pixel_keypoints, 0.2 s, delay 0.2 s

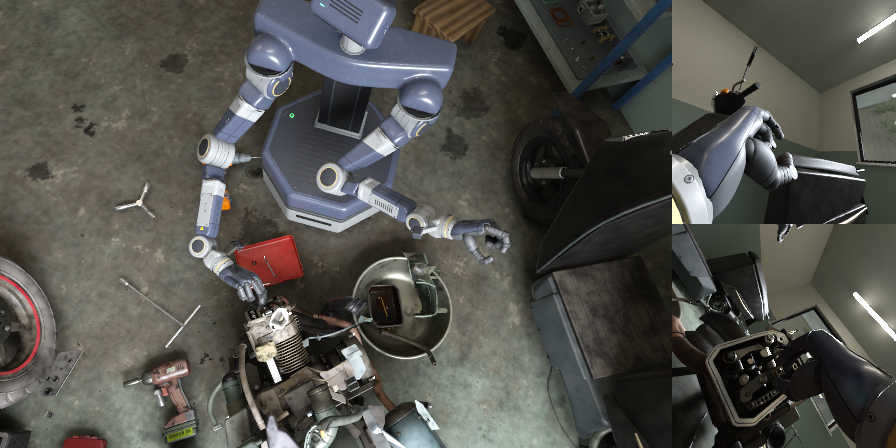R -231 236 1283, 34 93 14, 76 -18 -62, 16, tips 15 32 124, 24 63 125, 7 63 125, -10 41 66, -21 39 60. L 399 82 1060, 57 77 -28, -50 59 63, 12, tips 18 -28 106, 17 -66 108, 6 -43 74, -10 -40 66, -22 -39 60. Base. Camera 1641, 11 -37 -92

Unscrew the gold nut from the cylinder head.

R407562500422616501421620498t499500500i500500500m500500500r500500500l500500500 L630492500657555502668542498t500500500i500500500m500499499r500500500l500500500 B500500500
